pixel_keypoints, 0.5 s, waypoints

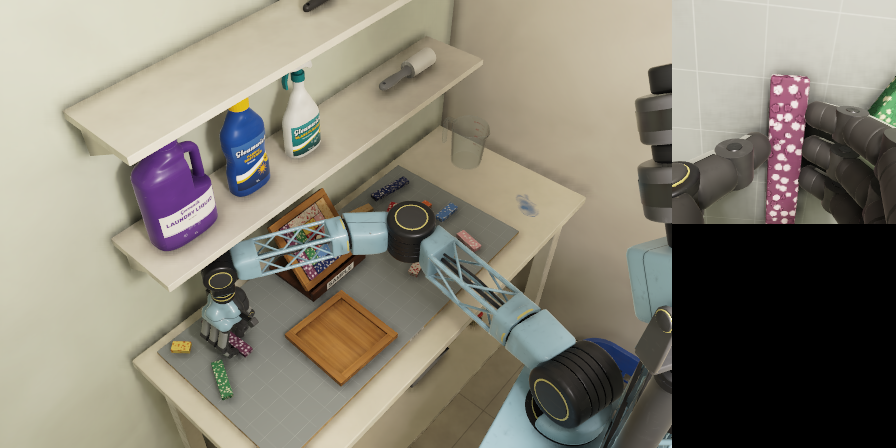R -268 296 1770, 2 70 71, -64 56 -53, 24, tips 0 -23 174, 30 25 177, 0 24 178, -30 24 178. Base. Camera 1494, -3 -70 -71

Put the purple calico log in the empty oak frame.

R401619492411656491403666495t500511496i500493498m500493498r500493498 B500500500
